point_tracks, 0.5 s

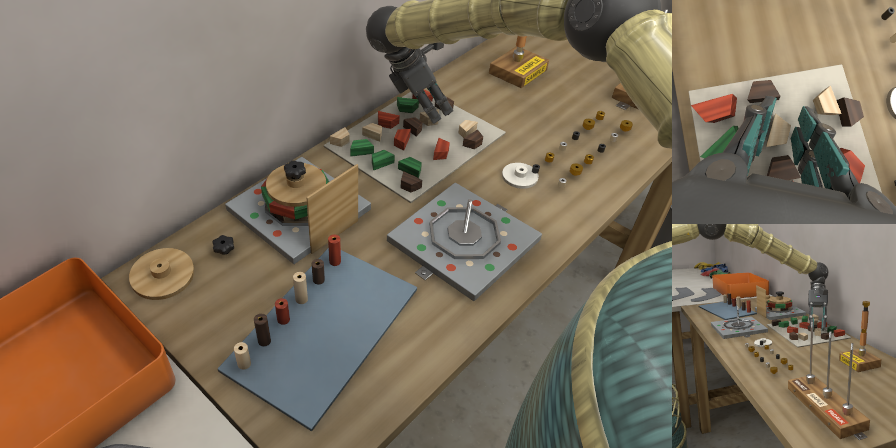R 217 -257 1389, 50 50 70, 26 69 -68, 33. Camera 865, -2 -70 -71
0: (411.7, 67.5, 1.304)
1: (430.4, 97.8, 1.407)
2: (439.4, 111.5, 1.371)

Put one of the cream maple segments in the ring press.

0: (411.6, 67.2, 1.305)
1: (431.7, 99.6, 1.402)
2: (437.9, 109.4, 1.376)
